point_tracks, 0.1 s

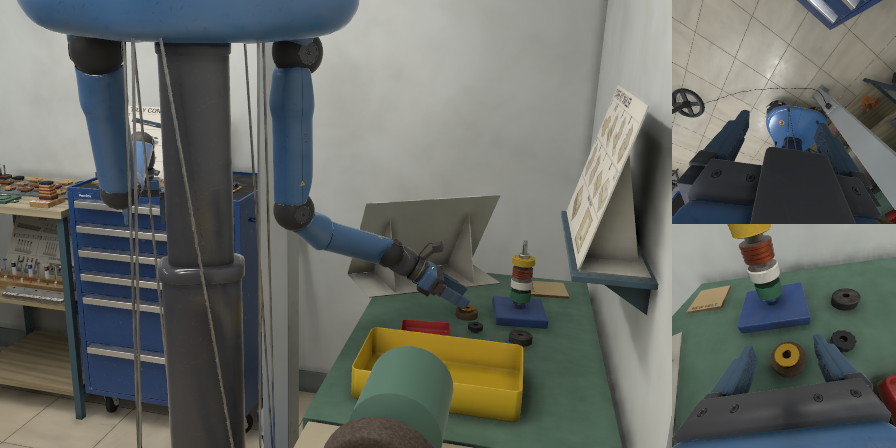R 333 191 1857, 86 51 6, -10 27 -96, 80. L -563 -14 2076, -2 96 28, 99 -2 13, 94. Base. Camera 1568, 2 -96 -28
0: (422.6, 272.1, 1.850)
1: (459.9, 288.5, 1.904)
2: (462.6, 302.6, 1.809)
10: (141.8, 178.5, 2.043)
11: (164.0, 217.9, 2.083)
12: (124.4, 218.7, 2.068)
base: (0.000, 0.000, 0.000)

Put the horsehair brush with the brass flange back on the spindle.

0: (423.4, 274.1, 1.851)
1: (460.7, 290.7, 1.903)
2: (463.2, 304.2, 1.812)
10: (141.8, 178.5, 2.042)
11: (164.0, 217.9, 2.083)
12: (124.3, 218.7, 2.068)
